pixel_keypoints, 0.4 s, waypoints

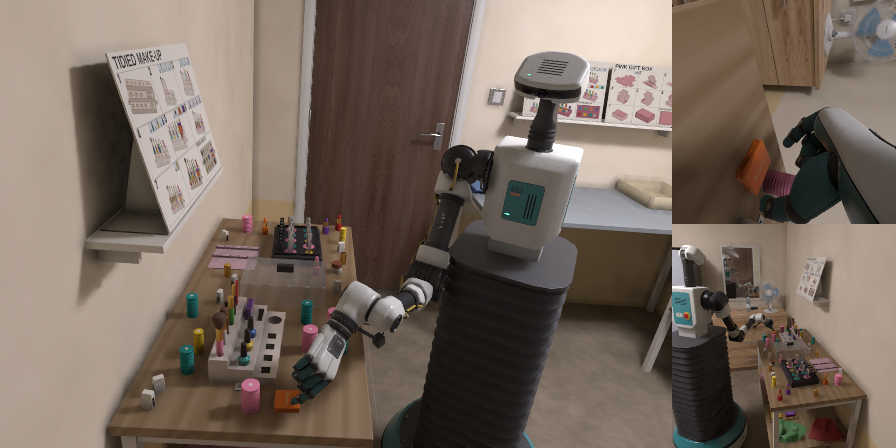R -82 341 991, -76 61 22, 5 40 -92, 41, tips 15 8 124, 15 85 126, 7 44 74, -10 40 66, -21 39 59. Base. Camera 751, 8 -92 -39

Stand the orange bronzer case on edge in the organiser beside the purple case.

R502712513461741515460776510t500499500i500502500m500500500r500500500l500500500 B500500500
